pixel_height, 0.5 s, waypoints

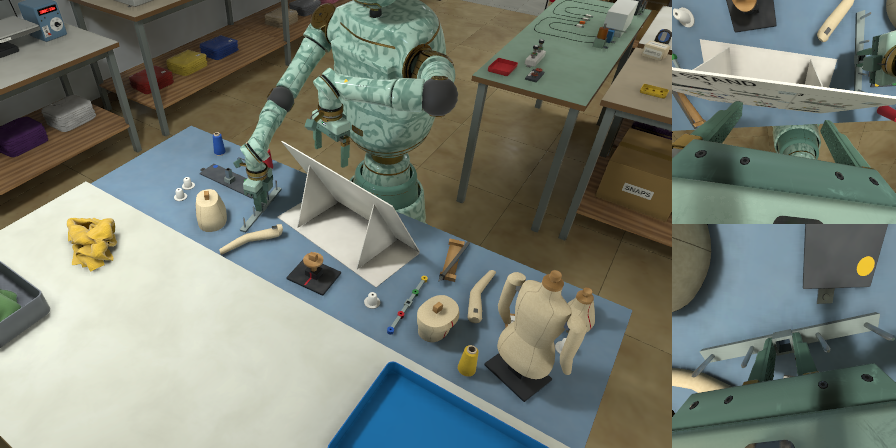R -253 1114 1370, 0 100 0, 40 0 92, 25. L -17 846 1273, 0 100 0, -63 0 78, 110. Base. Camera 1135, 0 66 75, 100 0 0

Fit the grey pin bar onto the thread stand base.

R258188082500471500475 L330152289 B500500500
